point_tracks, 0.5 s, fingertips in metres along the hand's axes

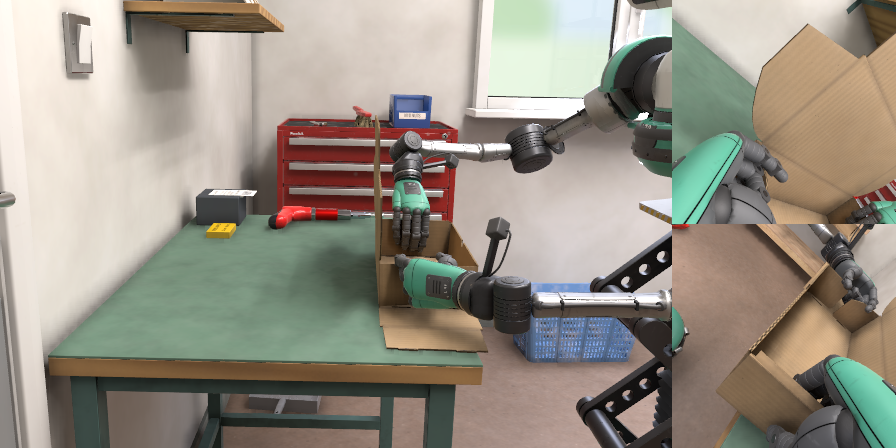R 170 45 1359, -3 97 22, 7 22 -97, 3, tips 18 40 122, 21 58 124, 5 57 123, -12 56 120, -28 59 110. L 143 59 1063, 4 -18 98, 100 2 -4, 30, tips 19 -16 125, 16 -80 127, 7 -44 73, -10 -41 65, -21 -40 59. Base. Camera 1152, 2 -97 -22
0: (418.6, 188.3, 1.333)
1: (414.2, 242.7, 1.370)
2: (416.3, 245.4, 1.348)
3 thumb: (0.018, 0.040, 0.122)
4 index: (0.021, 0.058, 0.124)
5 middle: (0.005, 0.057, 0.123)
6 ring: (-0.012, 0.056, 0.120)
7 little: (-0.028, 0.059, 0.110)
10: (428.6, 277.4, 0.945)
11: (436.2, 258.9, 1.062)
12: (405.9, 258.4, 1.064)
13 thumb: (0.019, -0.016, 0.125)
14 index: (0.016, -0.080, 0.127)
15 middle: (0.007, -0.044, 0.073)
16 ring: (-0.010, -0.041, 0.065)
17 little: (-0.021, -0.040, 0.059)
base: (0.000, 0.000, 0.000)

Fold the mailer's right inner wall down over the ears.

0: (418.1, 190.4, 1.333)
1: (414.2, 244.8, 1.370)
2: (416.0, 247.3, 1.351)
3 thumb: (0.020, 0.068, 0.107)
4 index: (0.020, 0.042, 0.117)
5 middle: (0.005, 0.052, 0.121)
6 ring: (-0.012, 0.055, 0.120)
7 little: (-0.028, 0.060, 0.110)
10: (437.2, 216.8, 0.939)
11: (457.0, 222.8, 1.056)
12: (401.3, 220.4, 1.061)
13 thumb: (0.015, 0.013, 0.123)
14 index: (0.015, -0.106, 0.124)
15 middle: (0.007, -0.044, 0.074)
16 ring: (-0.010, -0.041, 0.066)
17 little: (-0.021, -0.039, 0.060)
